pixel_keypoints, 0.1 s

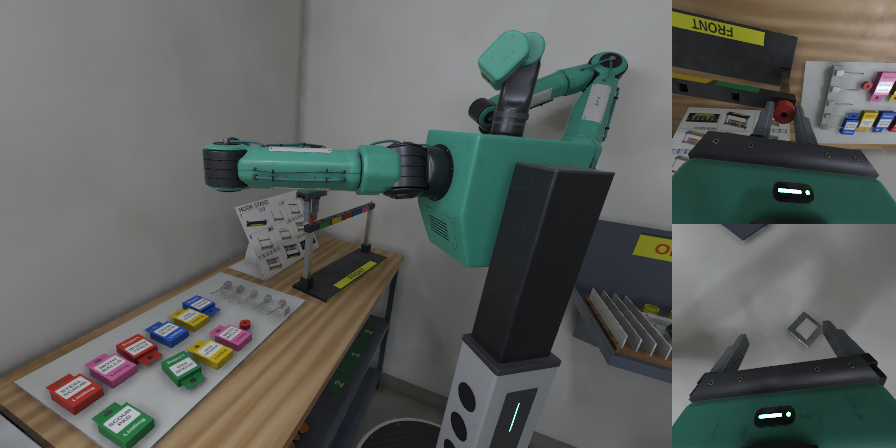R 605 -263 1139, 64 46 62, -73 62 29, 110. L -87 -24 1081, -8 95 31, -55 22 -81, 29. Base. Camera 608, 9 -95 -31

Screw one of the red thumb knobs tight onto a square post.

R654358500681372500649408500 L476439502472492513475489491 B500500500
